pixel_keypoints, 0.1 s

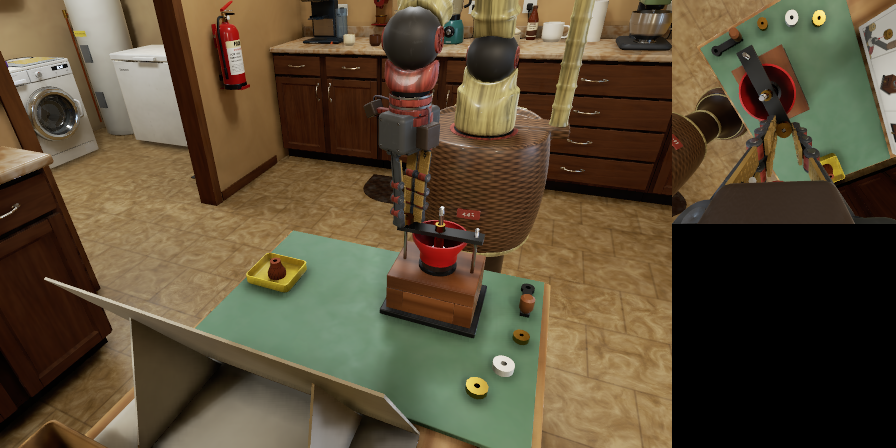R 122 -21 743, 5 86 51, -74 37 -55, 24. Camera 1399, -5 -86 -51

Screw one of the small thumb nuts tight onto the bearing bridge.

R571383500580479488558484513
